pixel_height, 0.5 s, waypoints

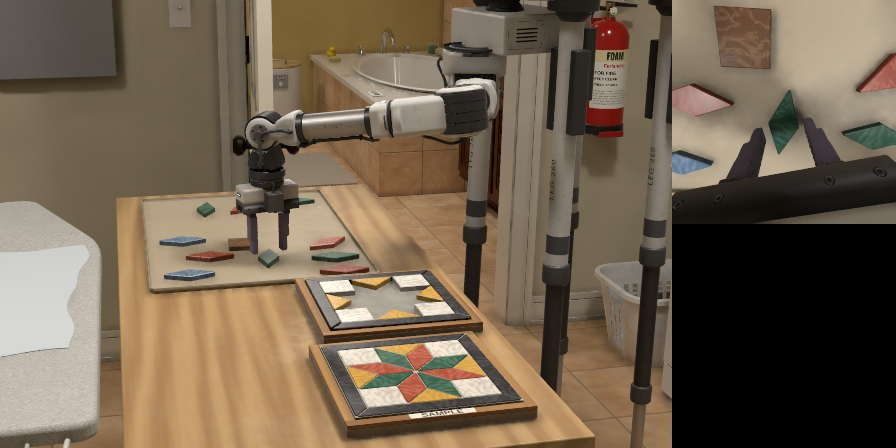R -130 620 1878, 0 100 0, 91 0 42, 48. Base. Camera 655, 0 29 96, 100 0 0

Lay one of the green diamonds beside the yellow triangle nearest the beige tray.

R268251022500499500500
